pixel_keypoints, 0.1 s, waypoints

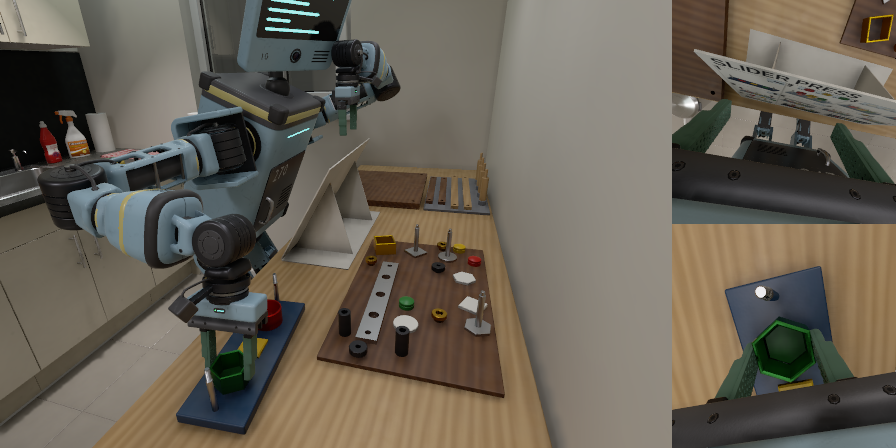R -168 227 572, -2 98 19, -98 -6 20, 55. L 38 -293 1107, 3 92 39, -29 38 -88, 110. Base. Camera 478, -3 -92 -39

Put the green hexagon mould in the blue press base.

R391606503415717503375708502 L511294500506361500517352500 B500500500
